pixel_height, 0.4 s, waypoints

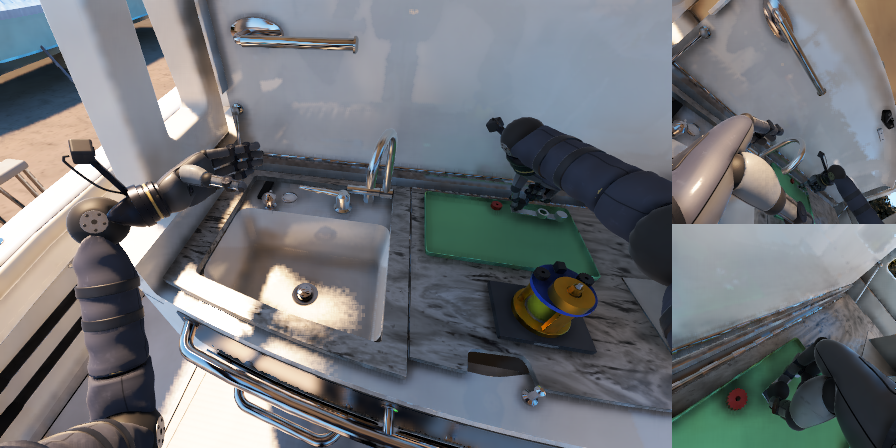R 449 487 549, 0 100 0, 97 0 23, 6, tips 16 32 124, 16 63 125, 6 44 65, -9 41 57, -21 41 53. L -145 286 410, 100 -7 2, 1 -8 -100, 96, tips 15 12 123, 21 -106 124, 4 -106 125, -13 -107 122, -28 -104 102. Base. Camera 542, 0 72 70, 100 0 0

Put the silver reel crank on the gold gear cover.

R537187117500458500494t504531485i506468484m500500499r499501499l500501498 L246165256 B500500500
